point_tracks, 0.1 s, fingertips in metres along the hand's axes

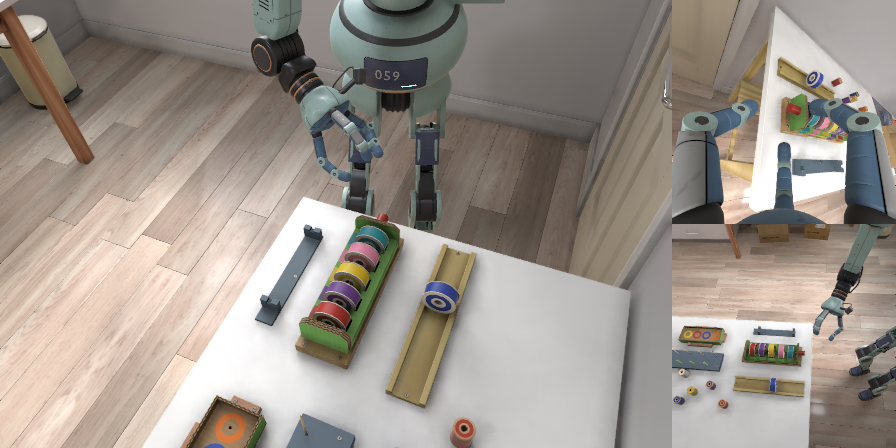R 47 -115 946, 61 79 -7, -65 44 -62, 67, tips 0 -41 147, 36 21 147, -36 21 147. Camera 757, -6 -65 -76
0: (320.6, 106.5, 0.954)
1: (375.8, 150.0, 0.973)
2: (345.8, 167.8, 0.919)
3 thumb: (0.000, -0.041, 0.147)
4 index: (0.036, 0.021, 0.147)
5 middle: (-0.036, 0.021, 0.147)

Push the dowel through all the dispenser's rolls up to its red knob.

0: (319.8, 105.2, 0.954)
1: (375.3, 148.4, 0.973)
2: (345.3, 166.4, 0.919)
